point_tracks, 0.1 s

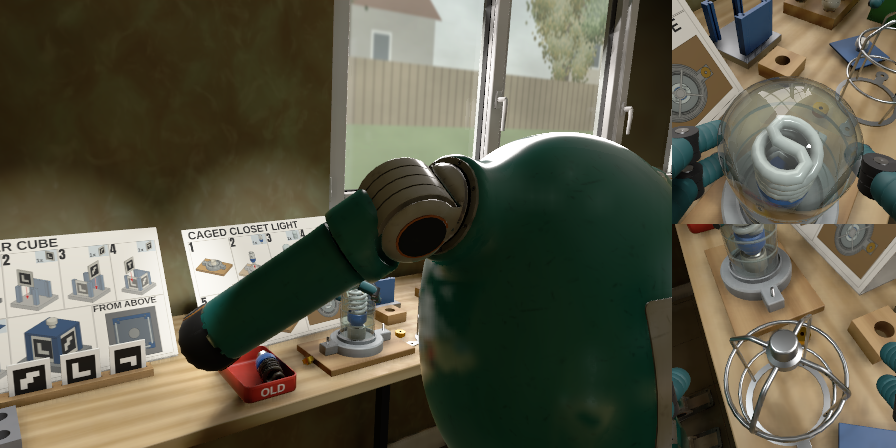R 275 143 1247, -74 67 -1, -19 -19 96, 123, tips 0 -71 146, 12 69 147, -12 69 147. L 46 160 1159, 36 45 82, 89 10 -44, 74, tips 0 48 145, 12 -43 147, -12 -42 147. Base. Camera 512, 3 -98 -19
0: (484.7, 248.4, 1.249)
1: (460.8, 291.3, 1.179)
2: (437.1, 273.4, 1.316)
3: (0.000, -0.071, 0.146)
4: (0.012, 0.069, 0.147)
5: (-0.012, 0.069, 0.147)
10: (336.5, 274.1, 1.061)
11: (374.6, 297.2, 1.138)
12: (336.8, 290.6, 1.179)
13: (0.000, 0.048, 0.145)
14: (0.012, -0.043, 0.147)
15: (-0.012, -0.042, 0.147)
base: (0.000, 0.000, 0.000)

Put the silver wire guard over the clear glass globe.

0: (478.8, 259.5, 1.249)
1: (454.5, 303.1, 1.179)
2: (431.7, 283.9, 1.317)
3: (0.000, -0.070, 0.146)
10: (335.9, 277.0, 1.061)
11: (371.0, 299.3, 1.142)
12: (339.3, 293.7, 1.177)
13: (0.000, 0.035, 0.145)
14: (0.012, -0.030, 0.146)
15: (-0.012, -0.033, 0.146)
